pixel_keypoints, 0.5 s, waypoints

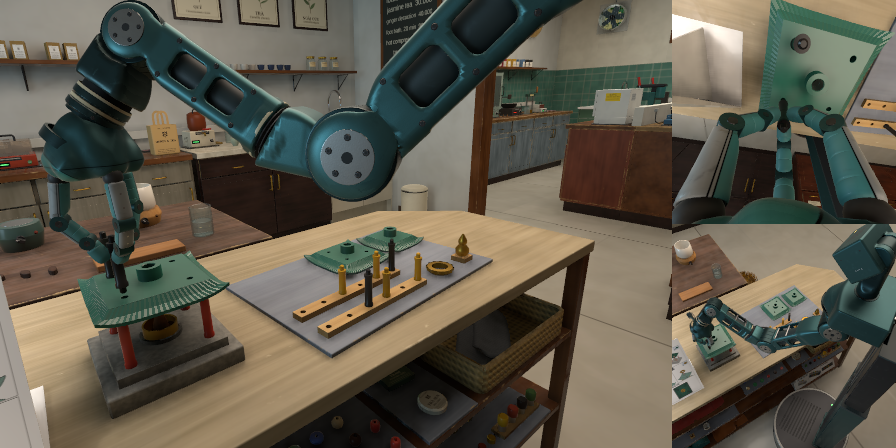R -269 31 485, 4 95 30, 94 -14 32, 9, tips 0 -14 152, 11 6 153, -10 6 152. Base. Camera 360, -4 -95 -30

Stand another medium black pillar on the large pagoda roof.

R261410511274557513292552507t500509495i486492492m513492492 B500500500
